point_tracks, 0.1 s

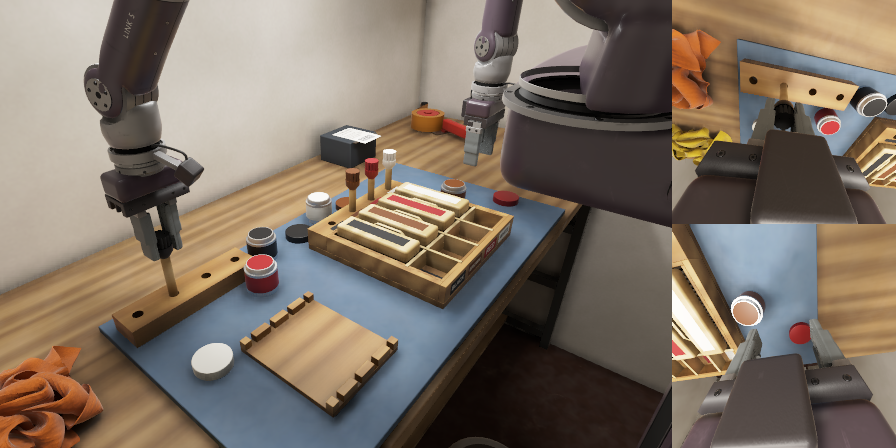R 312 -153 966, 2 86 51, 64 -40 66, 70. L -253 30 642, 2 87 50, 63 -40 67, 27. Base. Camera 1276, -2 -87 -50
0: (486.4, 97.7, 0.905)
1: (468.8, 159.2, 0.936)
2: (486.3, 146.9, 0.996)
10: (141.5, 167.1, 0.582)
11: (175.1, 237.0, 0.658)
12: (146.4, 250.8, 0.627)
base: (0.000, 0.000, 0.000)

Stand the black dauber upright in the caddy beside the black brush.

0: (486.6, 97.7, 0.905)
1: (468.9, 159.1, 0.936)
2: (486.4, 146.9, 0.995)
10: (139.1, 147.0, 0.570)
11: (165.7, 224.3, 0.637)
12: (153.1, 229.9, 0.624)
